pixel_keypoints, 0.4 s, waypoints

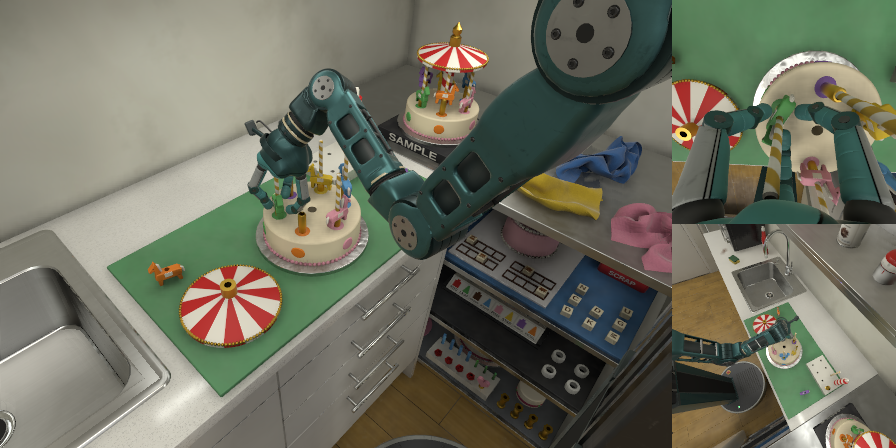R -106 -45 859, -15 68 72, 94 -14 32, 32, tips 0 -25 152, 20 12 152, -20 12 152. Base. Camera 654, 2 -75 -66

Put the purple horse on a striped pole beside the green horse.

R456291391432378406463377411t500499500i502502501m498501501
